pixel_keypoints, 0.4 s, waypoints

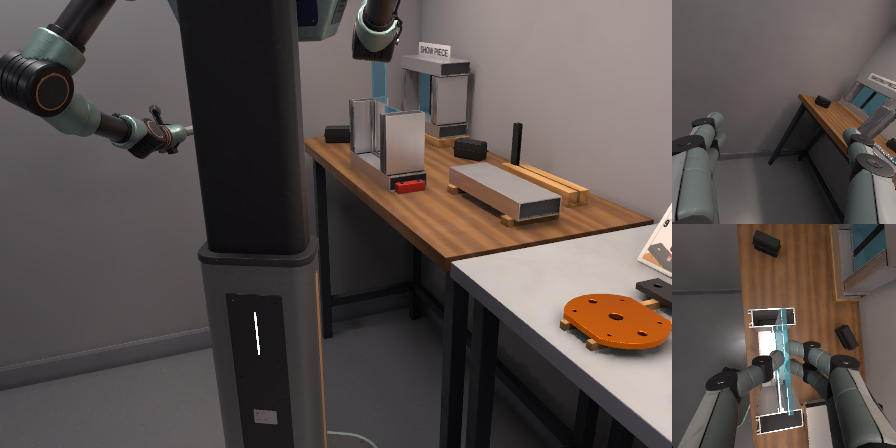R 120 -506 1644, 7 73 68, 94 -27 19, 0, tips 0 -8 143, 12 9 145, -12 9 145. L -396 -232 1519, 16 -17 97, 92 -32 -20, 126, tips 0 75 145, 12 -74 147, -12 -74 147. Base. Camera 1386, -4 -93 -37

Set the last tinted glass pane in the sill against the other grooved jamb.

R540178502537241501544238501t500524486i500479489m500478489 L331370500375353500327382500 B500500500
